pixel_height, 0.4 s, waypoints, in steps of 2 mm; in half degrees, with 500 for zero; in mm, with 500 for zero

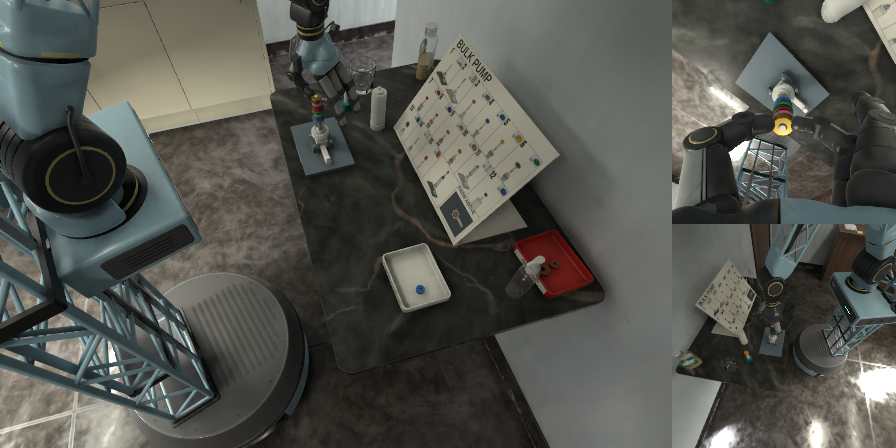R -72 639 800, 0 100 1, 82 0 -57, 18, tips 0 -23 158, 30 95 176, 0 18 159, -30 94 176. Camera 1551, -3 83 55, 100 4 0

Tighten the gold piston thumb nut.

R316101455499557501485t500517491i500500500m500475485r500500500
